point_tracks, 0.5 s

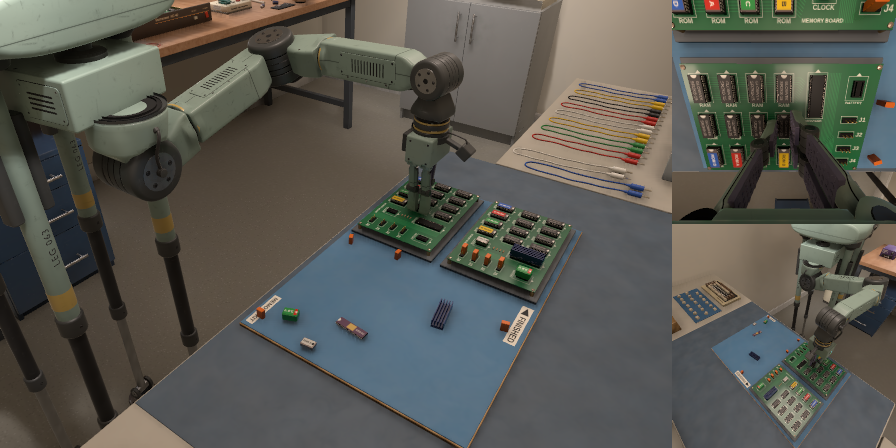R 167 -46 1017, -1 82 57, -57 46 -68, 15. Base. Camera 585, 1 -83 -56
0: (427.8, 143.3, 0.949)
1: (425.2, 195.7, 1.029)
2: (416.9, 203.4, 1.005)
base: (0.000, 0.000, 0.000)

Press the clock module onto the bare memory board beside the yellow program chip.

0: (428.8, 135.1, 0.940)
1: (427.8, 187.0, 1.025)
2: (415.9, 197.9, 0.991)
